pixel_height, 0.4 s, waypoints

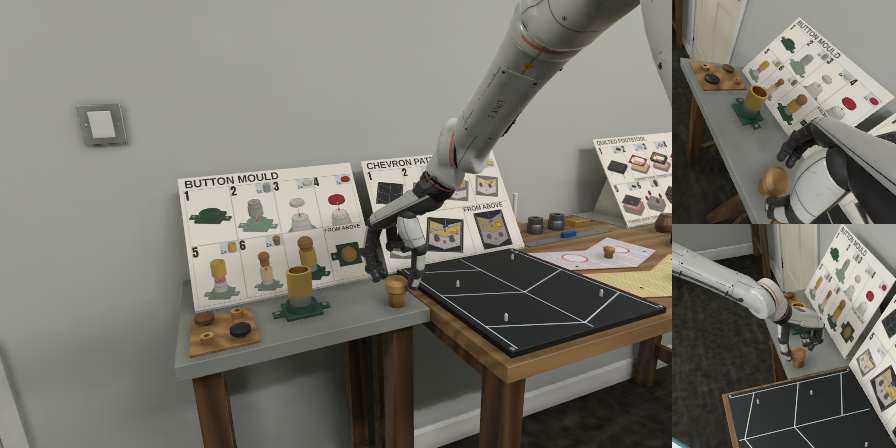R 103 311 730, 1 100 0, -73 1 69, 59, tips 21 26 177, 33 106 178, 9 105 178, -14 57 94, -30 55 84. Camera 373, -1 26 97, 100 6 0

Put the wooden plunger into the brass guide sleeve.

R394280051500500500484t500507500i500490500m500490500r500500499l500500500
